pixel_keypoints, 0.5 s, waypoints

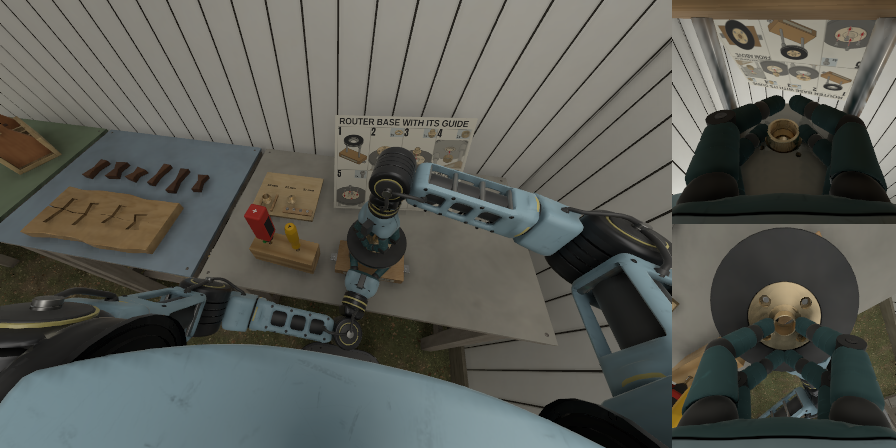R 91 40 549, -1 54 84, 71 59 -38, 16, tips 18 -15 131, 19 17 131, -19 6 127, -19 -6 127. L 102 64 603, 38 -83 41, -93 -32 20, 3, tips 18 12 127, 19 -7 126, -19 -24 131, -19 23 131. Base. Head 10 57. Camera 651, 0 -54 -84

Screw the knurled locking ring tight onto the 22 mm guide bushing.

R541468525535507517532517524t500512496i500482493m500494497r500506497 L522597500531531502542537499t500500500i500500500m500517495r500483494 E499500
